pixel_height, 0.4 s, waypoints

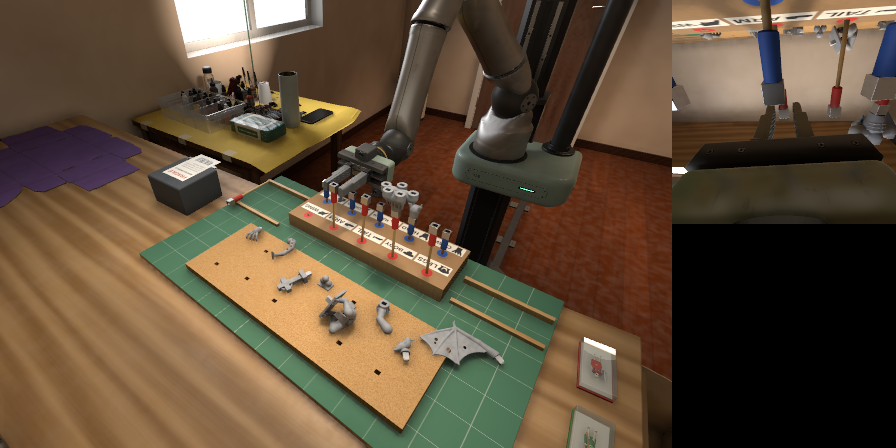R 2 351 570, -62 1 -79, 79 3 -62, 24. Base. Camera 491, 0 61 79, 100 0 0

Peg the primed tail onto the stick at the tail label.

R345179140 B500500500
